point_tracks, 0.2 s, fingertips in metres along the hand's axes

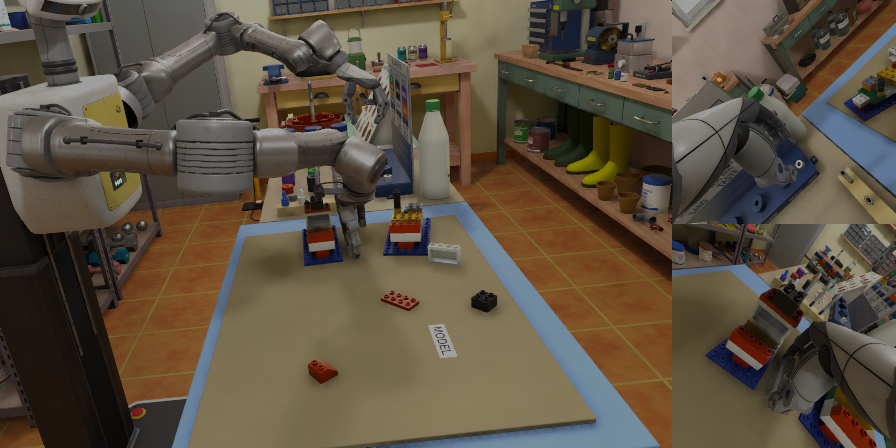R 33 39 1192, 9 92 38, -17 -36 92, 39, tips 12 12 134, 17 87 136, 7 47 79, -11 44 70. L 78 -277 1447, 9 92 37, -98 2 19, 44, tips 14 -21 134, 26 -81 135, 7 -81 135, -11 -44 71. Base. Camera 520, -9 -92 -37
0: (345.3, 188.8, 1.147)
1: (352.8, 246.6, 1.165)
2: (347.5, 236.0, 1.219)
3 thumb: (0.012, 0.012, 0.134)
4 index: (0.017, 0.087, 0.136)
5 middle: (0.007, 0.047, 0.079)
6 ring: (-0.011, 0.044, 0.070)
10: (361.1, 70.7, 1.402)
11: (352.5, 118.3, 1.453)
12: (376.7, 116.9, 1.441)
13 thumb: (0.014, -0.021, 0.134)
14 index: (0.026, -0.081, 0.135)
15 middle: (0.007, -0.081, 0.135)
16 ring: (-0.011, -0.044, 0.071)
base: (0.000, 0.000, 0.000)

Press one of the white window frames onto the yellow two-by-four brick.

0: (344.8, 177.3, 1.138)
1: (351.7, 234.2, 1.163)
2: (347.8, 226.8, 1.203)
3 thumb: (0.014, 0.035, 0.131)
4 index: (0.018, 0.066, 0.132)
5 middle: (0.007, 0.047, 0.076)
6 ring: (-0.011, 0.044, 0.067)
10: (361.0, 70.7, 1.402)
11: (352.5, 118.3, 1.453)
12: (376.6, 116.8, 1.441)
13 thumb: (0.013, -0.020, 0.134)
